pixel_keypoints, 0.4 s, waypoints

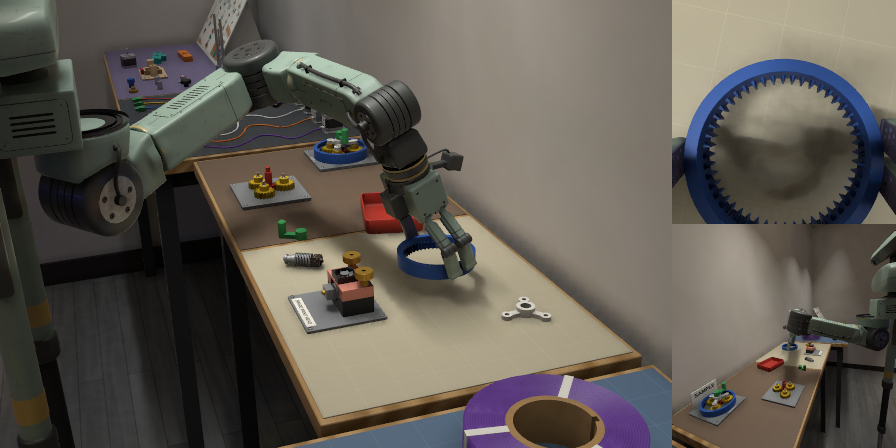R 150 46 1279, 33 79 51, 48 33 -82, 115. Base. Camera 592, -4 -92 -39

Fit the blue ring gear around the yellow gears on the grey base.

R549378526550467518599496522
